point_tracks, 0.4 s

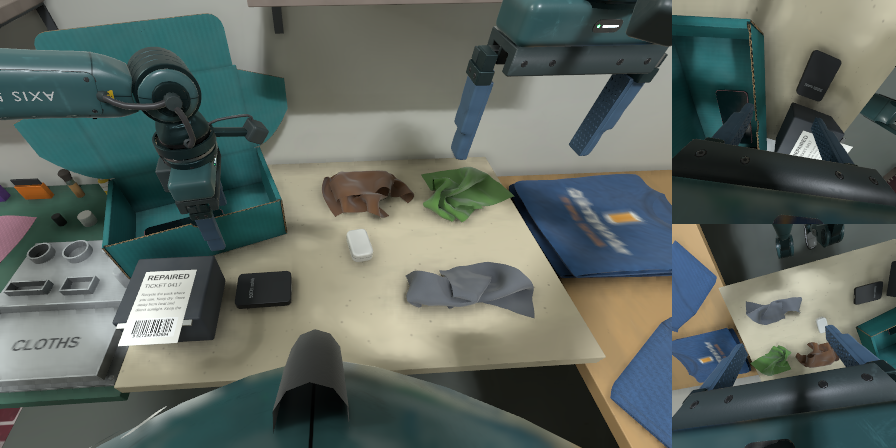R 180 -79 313, 0 67 74, -100 4 -4, 110. L -181 -7 498, 0 66 75, 20 73 -65, 82. Base. Head -3 48. Camera 496, 0 -67 -74
0: (597.3, -8.8, 0.224)
1: (588.4, 138.8, 0.315)
2: (455.9, 142.9, 0.311)
10: (190.8, 154.1, 0.408)
11: (215.1, 244.4, 0.465)
12: (217.6, 195.9, 0.531)
base: (0.000, 0.000, 0.000)
head: (-0.053, 0.838)

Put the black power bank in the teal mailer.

0: (597.3, -8.6, 0.224)
1: (588.3, 138.9, 0.316)
2: (456.0, 143.0, 0.311)
10: (226.1, 190.8, 0.403)
11: (243.5, 278.3, 0.459)
12: (247.9, 224.6, 0.526)
